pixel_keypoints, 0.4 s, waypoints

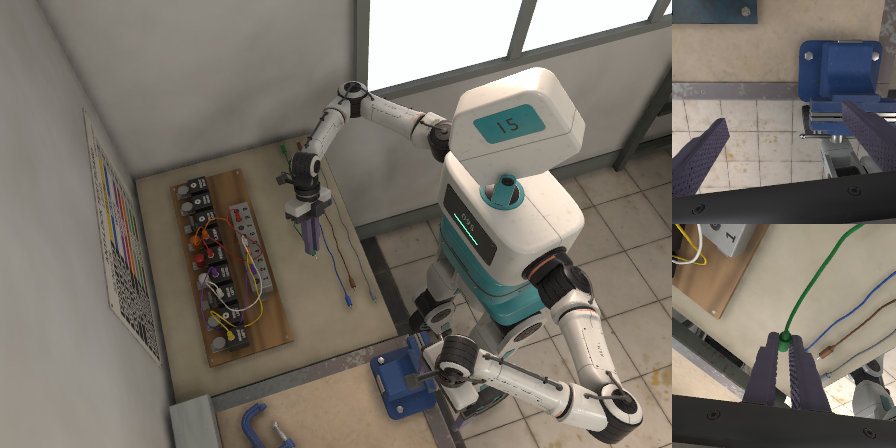R -66 66 1644, 5 84 54, 68 -42 59, 13. L 227 376 1289, 2 53 85, -45 -75 48, 128. Base. Camera 1576, -2 -53 -85

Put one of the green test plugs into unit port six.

R457463496449515505452508503 L610730500 B500500500
